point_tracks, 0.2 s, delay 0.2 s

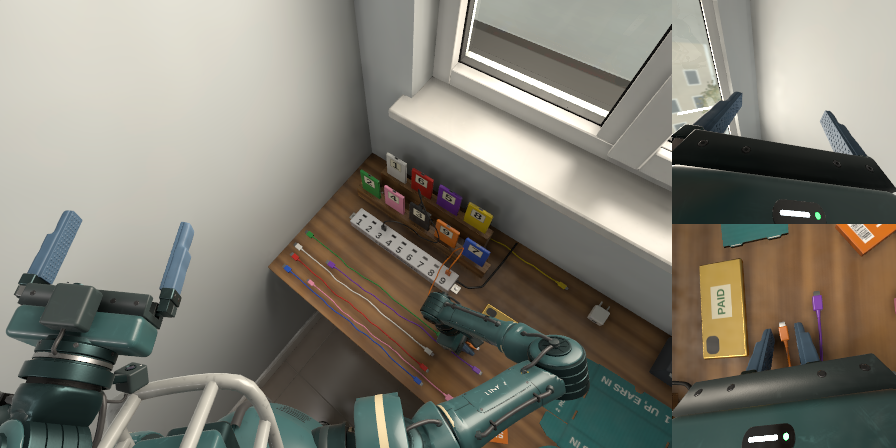R 363 321 1045, 60 58 55, -53 80 -28, 30. L -219 7 412, 8 -86 50, -99 -10 -2, 110. Base. Camera 1142, -15 -41 -90
0: (451.8, 323.7, 0.979)
1: (475.4, 335.4, 1.052)
2: (467.3, 352.0, 1.038)
10: (79.6, 345.8, 0.352)
11: (63.8, 223.1, 0.411)
12: (188.1, 235.7, 0.413)
base: (0.000, 0.000, 0.000)

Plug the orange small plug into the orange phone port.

0: (452.4, 324.2, 0.980)
1: (473.6, 340.7, 1.049)
2: (470.3, 347.4, 1.043)
10: (80.6, 345.3, 0.352)
11: (64.7, 222.8, 0.411)
12: (189.0, 235.3, 0.413)
